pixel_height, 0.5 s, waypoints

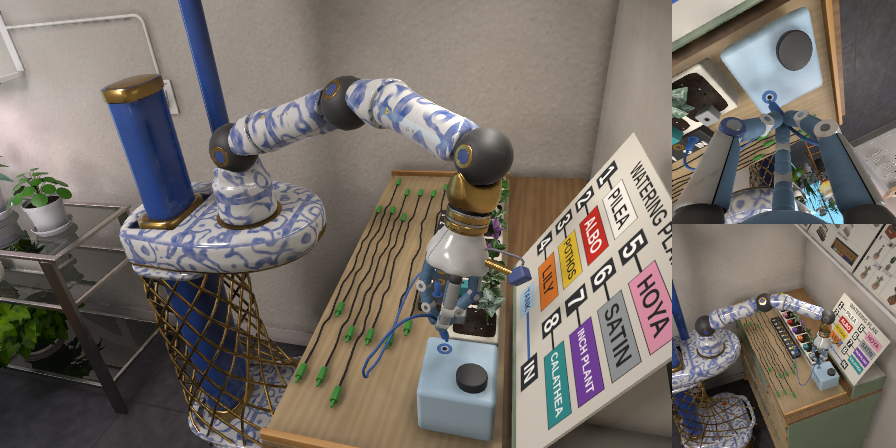R 101 498 555, -25 96 -12, -92 -27 -30, 2, tips 0 -10 145, 7 3 147, -8 3 147. Base. Camera 661, -6 50 87, 99 11 0

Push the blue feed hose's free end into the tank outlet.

R442321158500500500498t500502499i492497496m509497496 B500500500
